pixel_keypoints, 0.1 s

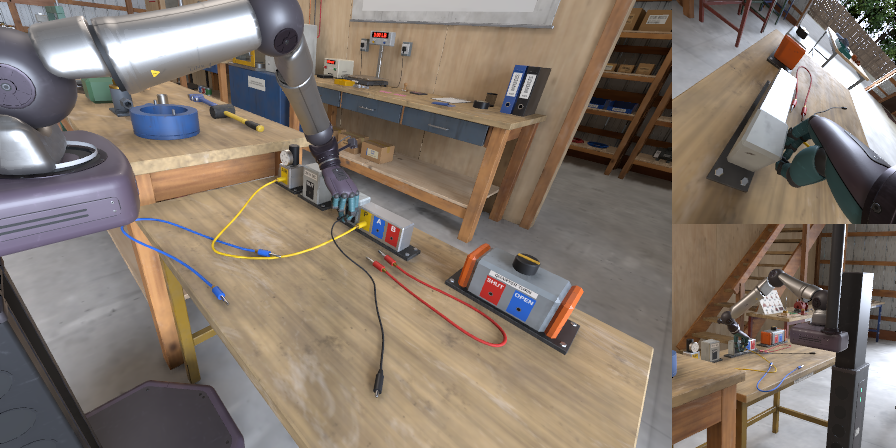R 24 -25 882, -5 86 50, 61 43 -67, 6, tips 12 37 124, 23 58 125, 5 58 125, -10 43 56, -22 42 51. Base. Camera 460, 9 -86 -49

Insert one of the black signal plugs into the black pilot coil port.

R511424506508481504511485511t504518493i499489496m500490495r500500500l501499501 B500500500
